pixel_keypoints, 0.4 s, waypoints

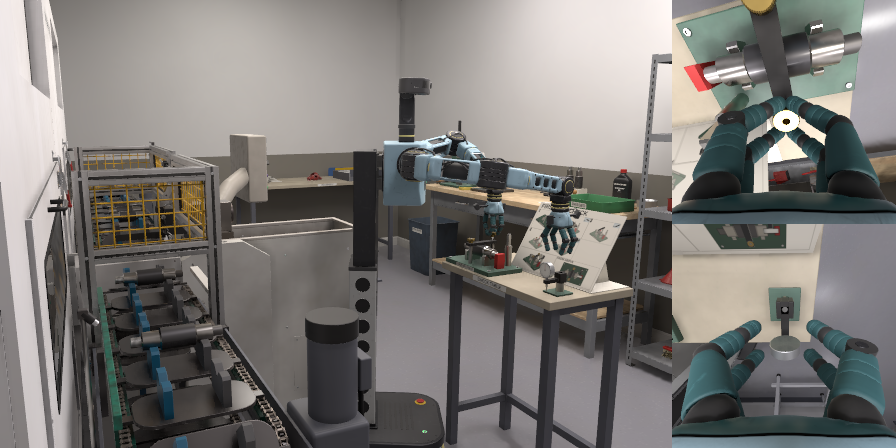R 776 86 2026, 4 98 20, 40 16 -90, 46, tips 19 -31 131, 19 31 131, -19 31 131, -19 -31 131. L 656 36 2428, 0 98 18, -21 -17 96, 0, tips 19 9 130, 19 -6 130, -19 -6 130, -19 11 130. Base. Camera 568, -1 -98 -18

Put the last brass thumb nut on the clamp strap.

R721485500t500500501i500500500m500500500r500500500 L656473502654515502656516502t500494497i500511494m500510494r500489495 B500500500
